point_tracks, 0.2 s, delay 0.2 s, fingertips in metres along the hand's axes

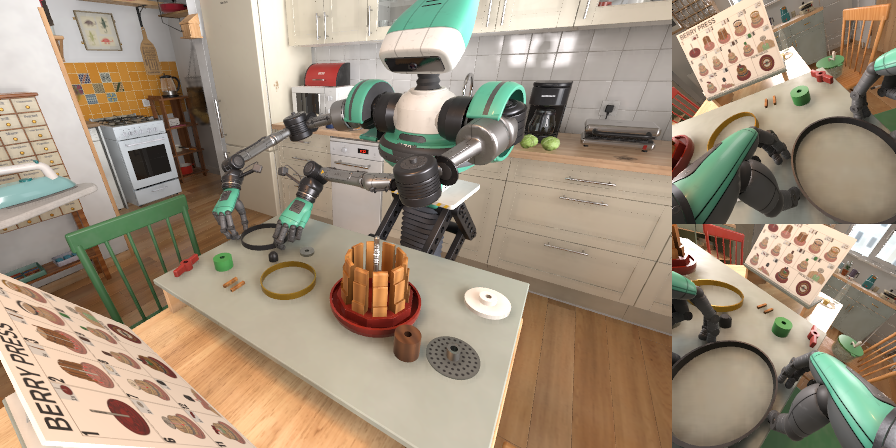R -304 24 1000, 26 89 36, -33 44 -84, 39, tips 15 20 124, 24 74 126, 6 74 125, -10 40 66, -21 39 60. L -152 49 945, -21 82 53, 39 -43 82, 40, tips 15 -19 124, 23 -74 125, 6 -74 124, -10 -40 66, -21 -39 60. Base. Camera 595, -3 -89 -45
0: (224.5, 195.6, 0.956)
1: (244.5, 226.4, 1.025)
2: (233.6, 235.0, 0.975)
3 thumb: (0.015, 0.020, 0.124)
4 index: (0.024, 0.074, 0.126)
5 middle: (0.006, 0.074, 0.125)
6 ring: (-0.010, 0.040, 0.066)
7 little: (-0.021, 0.039, 0.060)
10: (289.8, 205.5, 0.881)
11: (289.5, 234.9, 0.969)
12: (279.1, 244.2, 0.921)
13 thumb: (0.015, -0.019, 0.124)
14 index: (0.023, -0.074, 0.125)
15 middle: (0.006, -0.074, 0.124)
16 ring: (-0.010, -0.040, 0.066)
17 little: (-0.021, -0.039, 0.060)
base: (0.000, 0.000, 0.000)

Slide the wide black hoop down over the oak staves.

0: (226.0, 195.8, 0.956)
1: (246.1, 226.5, 1.024)
2: (235.3, 235.2, 0.975)
3 thumb: (0.015, 0.019, 0.124)
10: (287.9, 205.8, 0.886)
11: (287.8, 234.9, 0.974)
12: (277.2, 244.4, 0.926)
15 middle: (0.007, -0.075, 0.126)
